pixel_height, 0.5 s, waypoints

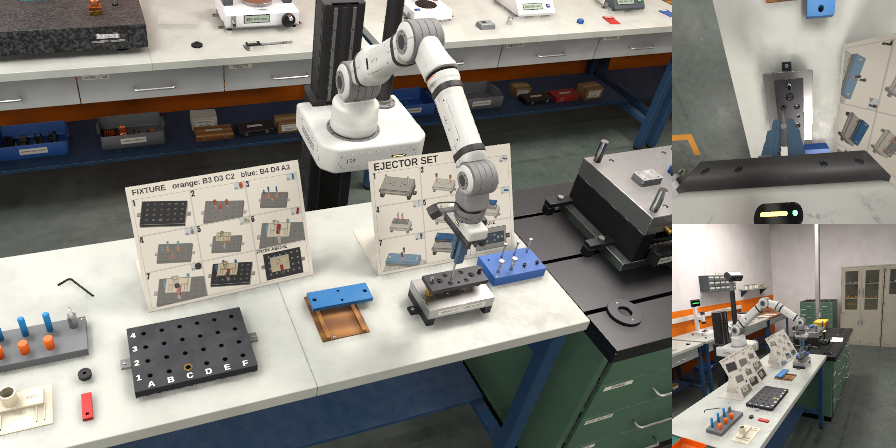R 363 971 1112, 1 100 0, -34 0 94, 8. Base. Camera 1150, 5 63 78, 100 -8 0

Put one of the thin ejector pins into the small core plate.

R456257173500501501492 B500500500
